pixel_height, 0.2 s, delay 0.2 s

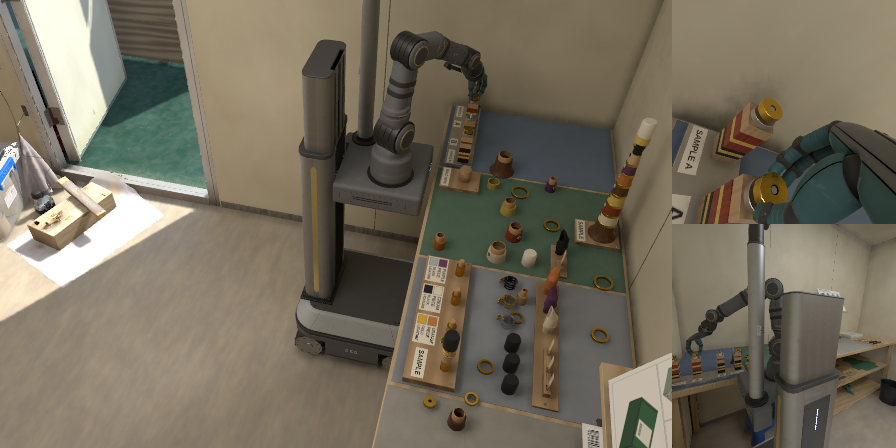R 486 1177 1833, 0 100 0, 72 0 69, 23, tips 13 20 104, 20 56 105, 6 56 105. Base. Camera 1318, 0 70 71, 100 -1 0

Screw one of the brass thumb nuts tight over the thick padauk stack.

R474094141500542500483t502524492i498488496m499488495 B500500500
